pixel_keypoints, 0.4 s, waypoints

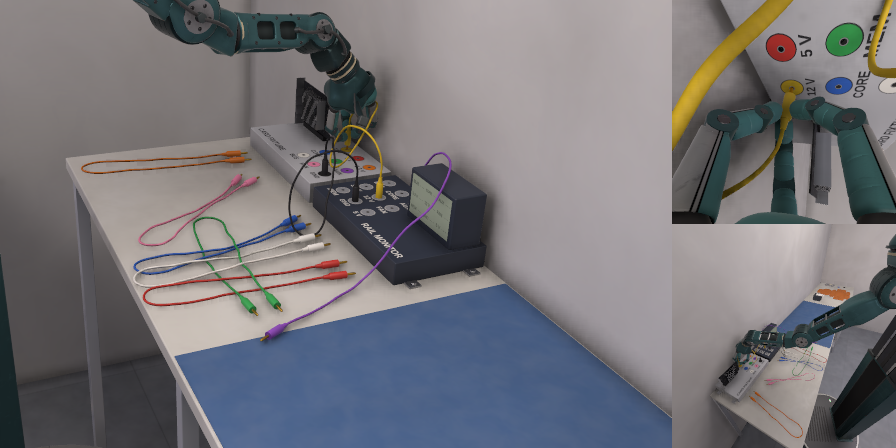R 26 -183 1698, 0 59 81, -96 -23 16, 7, tips 0 -11 152, 13 8 152, -9 5 152. Base. Camera 677, 6 -89 -45

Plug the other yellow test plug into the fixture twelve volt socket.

R512305504517372504506369503t500516491i481489488m519489487
